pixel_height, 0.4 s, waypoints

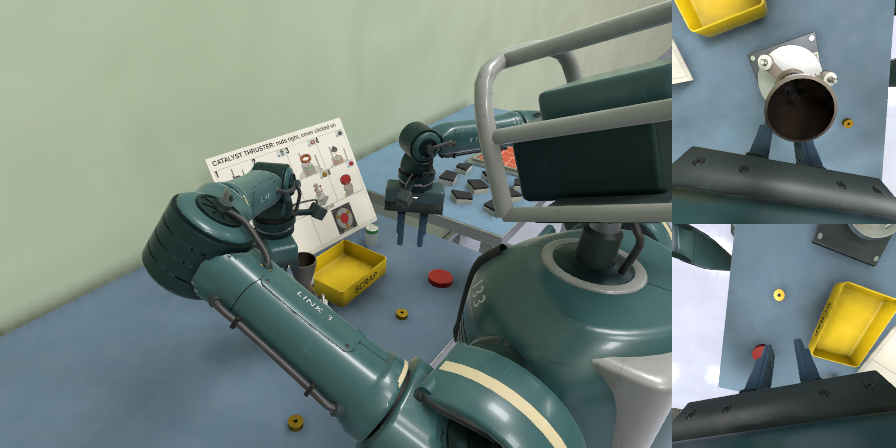R 151 519 833, -1 100 0, -99 -1 17, 28. L -102 530 683, -1 100 0, 36 0 -93, 27. Base. Camera 672, 0 50 86, 100 0 0

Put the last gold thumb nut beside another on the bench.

L278288142500500500489 B500500500
